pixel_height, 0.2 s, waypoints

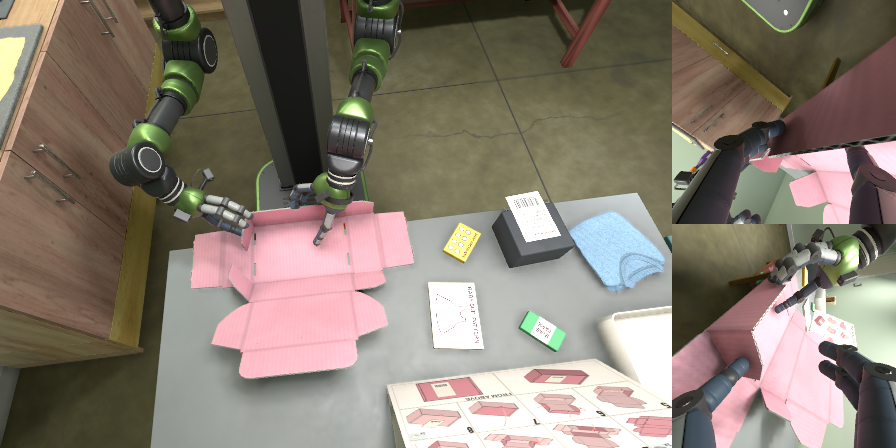R -245 730 377, 87 39 -30, 37 -92 -14, 76, tips 0 -47 145, 12 45 147, -12 45 147. L -117 771 427, -66 75 -1, 48 40 -78, 75, tips 0 75 146, 12 -7 148, -12 -26 147. Base. Camera 819, -4 89 46, 100 5 0

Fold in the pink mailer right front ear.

R252225090505477494499t500502500i500500500m500500500 L303213036508499502504t500504498i500502499m500499500 B500500500
